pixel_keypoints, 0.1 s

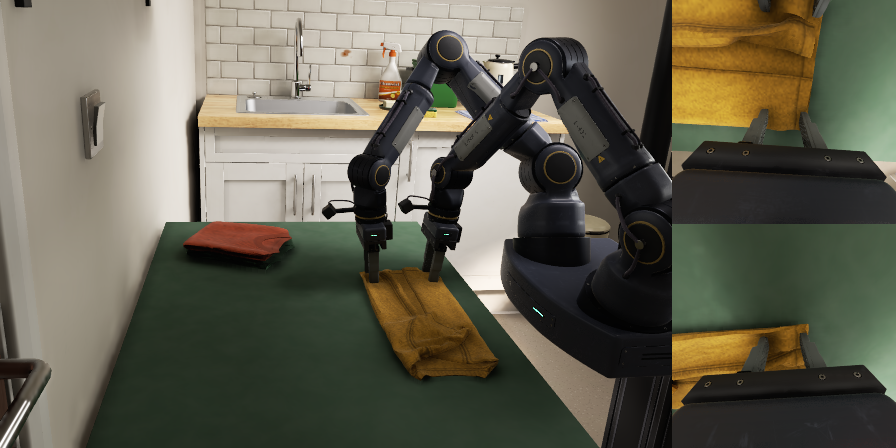R 77 104 1376, 4 94 33, -12 -33 94, 44. L 208 104 1396, -15 94 30, -12 -32 94, 45. Base. Camera 551, 4 -95 -32

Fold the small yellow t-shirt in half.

R533494501537580504532564499 L604494501589564498596579503 B500500500
